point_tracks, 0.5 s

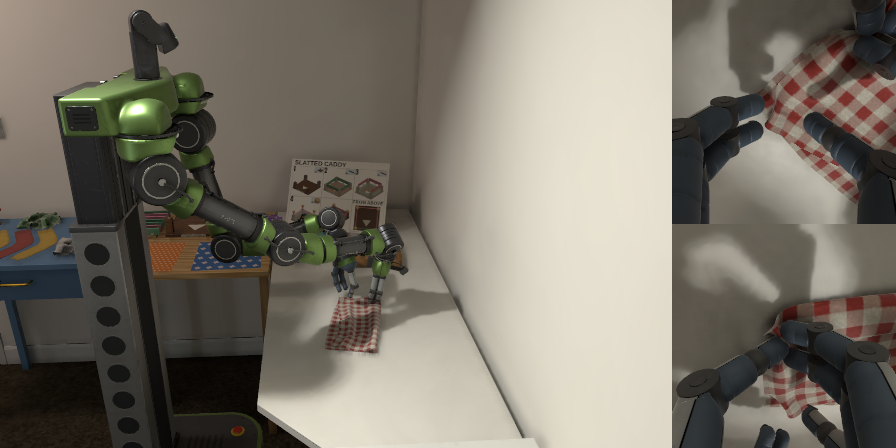R 121 234 1770, -18 93 31, -10 29 -95, 0, tips 0 -5 142, 12 6 145, -12 6 145. L 33 211 1771, 4 90 44, 52 36 -78, 29, tips 0 24 146, 12 -23 147, -12 -23 147. Base. Camera 914, 0 -92 -38
0: (380.8, 262.0, 1.733)
1: (373.2, 295.0, 1.779)
2: (373.0, 297.7, 1.760)
3: (0.000, -0.005, 0.142)
4: (0.012, 0.006, 0.145)
5: (-0.012, 0.006, 0.145)
10: (343.9, 256.2, 1.718)
11: (349.4, 292.5, 1.752)
12: (341.1, 285.6, 1.790)
13: (0.000, 0.024, 0.146)
14: (0.012, -0.023, 0.147)
15: (-0.012, -0.023, 0.147)
base: (0.000, 0.000, 0.000)

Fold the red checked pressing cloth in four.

0: (380.8, 262.1, 1.733)
1: (373.1, 295.1, 1.779)
2: (372.9, 297.7, 1.760)
3: (0.000, 0.001, 0.140)
4: (0.012, -0.001, 0.142)
5: (-0.012, -0.001, 0.142)
10: (344.5, 255.0, 1.717)
11: (349.4, 291.4, 1.750)
12: (340.8, 284.4, 1.788)
